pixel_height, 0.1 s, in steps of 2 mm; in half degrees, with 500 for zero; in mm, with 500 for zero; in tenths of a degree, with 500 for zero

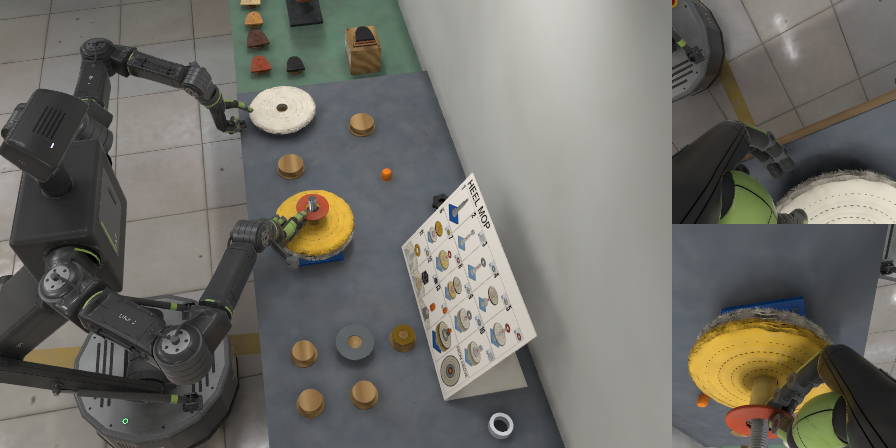R -108 1227 936, 58 14 80, -28 96 3, 0, tips 15 40 124, 23 52 126, 6 56 124, -10 43 56, -22 42 51. L -299 1334 1392, 79 50 34, 46 -86 20, 38, tips 15 -20 124, 23 -73 125, 6 -73 125, -10 -40 66, -21 -39 59. Base. Camera 2182, -2 80 60, 100 2 0

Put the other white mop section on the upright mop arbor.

R302216478497500499500t505519492i497486494m500494497r500500500l501499501 L251116421500500500501t500500500i500500500m500500500r500500500l501500500 B500500500
